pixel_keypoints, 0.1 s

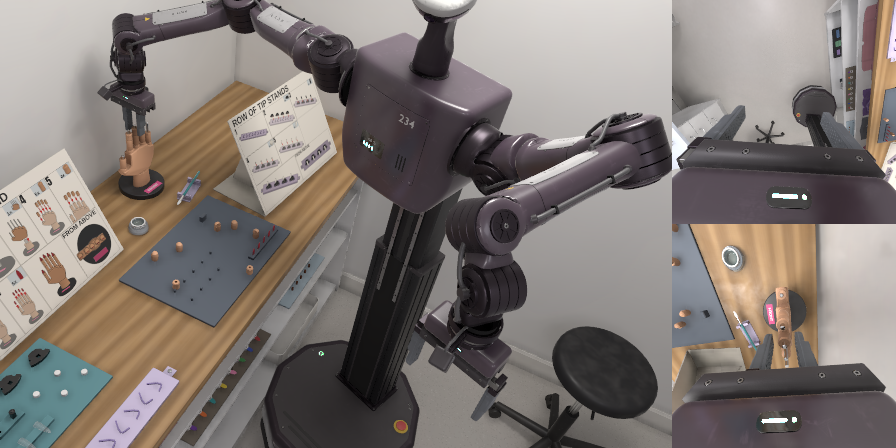R -546 -261 1688, -15 73 66, -87 -42 26, 30. L 158 229 898, -15 73 66, -71 -55 44, 110. Base. Camera 2064, 15 -73 -66

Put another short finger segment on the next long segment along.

R297296498 L632658500573691500644780500 B500500500
